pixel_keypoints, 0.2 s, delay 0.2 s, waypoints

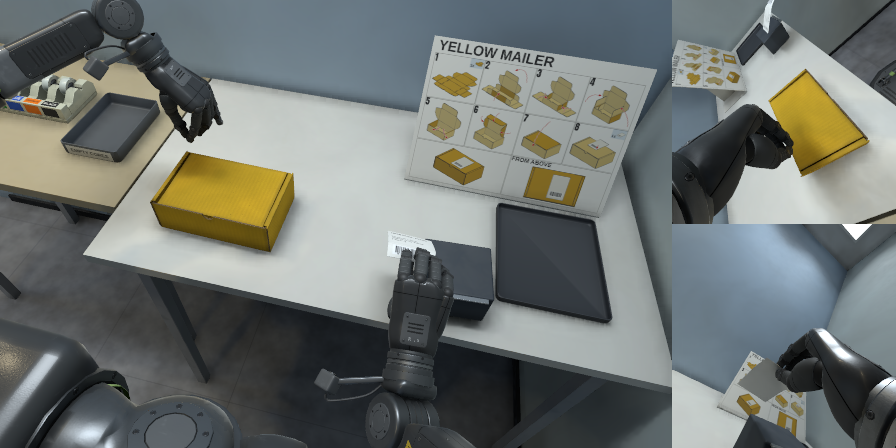R 108 54 659, 17 -55 82, 8 -82 -57, 0, tips 15 43 123, 20 53 125, 3 52 126, -12 49 121, -27 50 109. L -277 -170 843, -16 58 80, -95 -31 3, 0, tips 15 -41 124, 21 -51 125, 4 -49 125, -12 -51 122, -28 -89 109. Base. Camera 712, 3 -64 -77

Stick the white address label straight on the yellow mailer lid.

R499580562510512553511497554t501517493i499490496m501494497r500500500l500500500 L347285501347362501360367501t501496499i500503499m500501500r500499500l500499500 B501499500
